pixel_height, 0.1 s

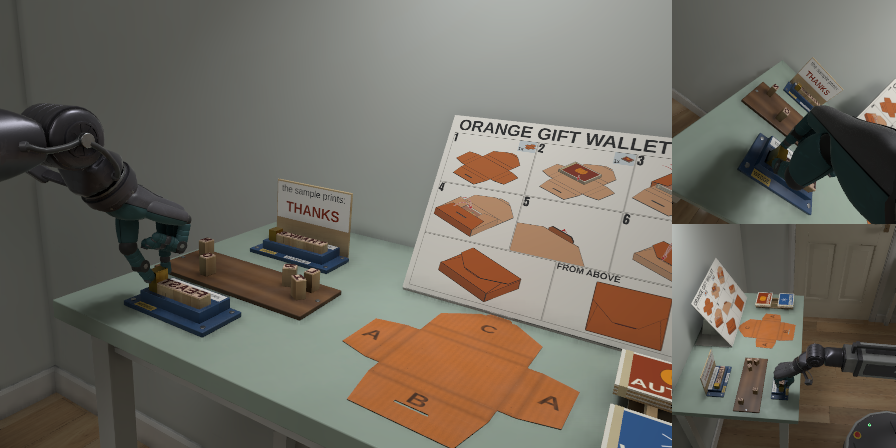R -230 289 686, 6 100 4, 54 -6 84, 0, tips 15 36 121, 15 64 123, 7 32 71, -8 28 65, -17 31 57. Base. Camera 343, 2 29 96, 100 -6 0

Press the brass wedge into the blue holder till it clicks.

R155273048500500500500t508541473i510454475m500500500r500500499l501500501 B500500500
